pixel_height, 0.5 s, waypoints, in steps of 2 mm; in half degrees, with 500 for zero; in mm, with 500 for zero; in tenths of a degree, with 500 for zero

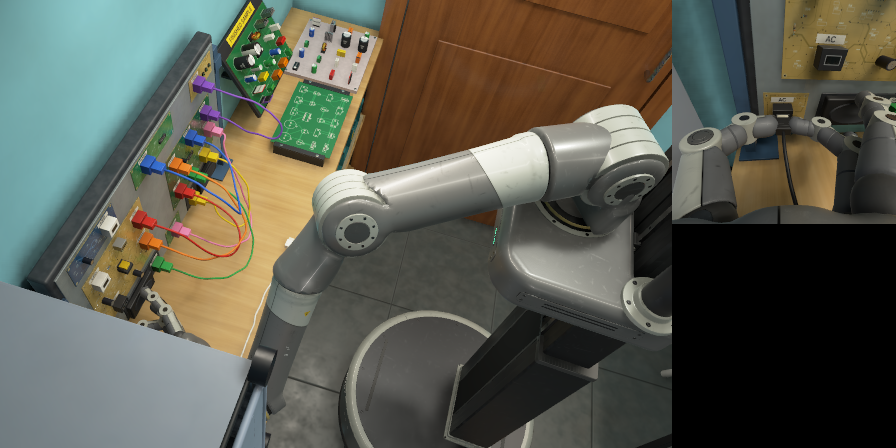R -278 1030 393, -91 16 37, 37 -1 93, 11, tips 0 -19 157, 30 95 176, 0 15 160, -30 96 176. Base. Camera 1946, 10 83 56, 99 -11 0

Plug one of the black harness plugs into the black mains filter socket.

R119340458500500500489t500521487i500500500m500468478r500501499 B500500500
